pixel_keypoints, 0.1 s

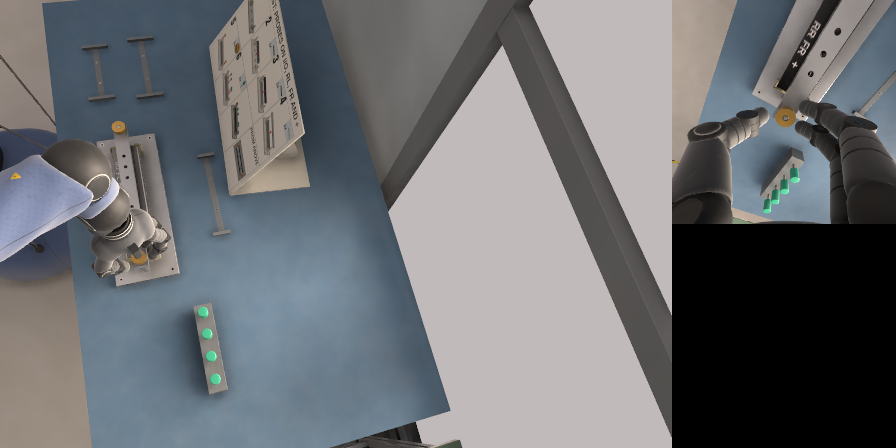R -394 63 1033, -16 34 93, 74 -58 34, 37, tips 0 -32 177, 15 28 178, -15 27 178. Base. Camera 2002, 16 -34 -93

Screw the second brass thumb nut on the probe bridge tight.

R289517501295562501309530501t500504499i500498500m500501500 B500500500
